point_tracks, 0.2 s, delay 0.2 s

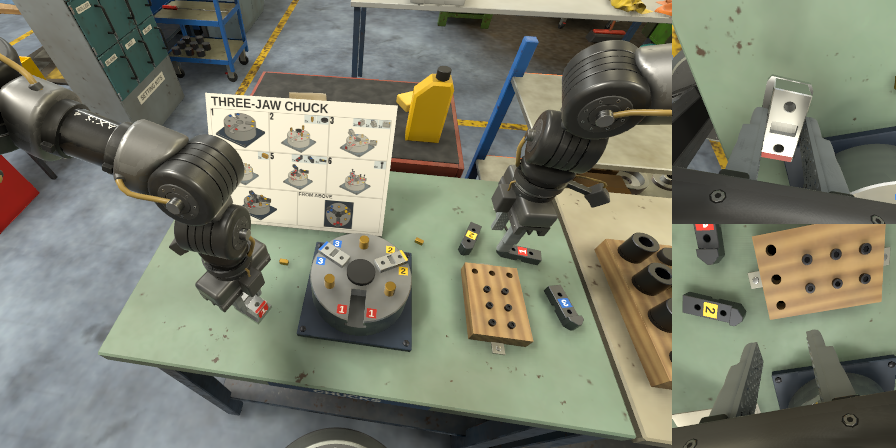R 302 20 599, 0 62 79, -8 78 -62, 38. L -158 133 592, 0 61 79, 53 -67 52, 28. Base. Camera 653, 0 -62 -78
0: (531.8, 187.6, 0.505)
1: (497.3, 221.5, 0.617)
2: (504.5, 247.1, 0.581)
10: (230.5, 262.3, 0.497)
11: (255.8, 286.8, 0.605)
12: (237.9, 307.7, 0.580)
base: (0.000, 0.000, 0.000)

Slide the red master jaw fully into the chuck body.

0: (532.1, 187.4, 0.504)
1: (497.4, 221.4, 0.616)
2: (504.7, 247.0, 0.581)
10: (289.4, 295.6, 0.461)
11: (302.9, 325.0, 0.558)
12: (291.4, 329.2, 0.553)
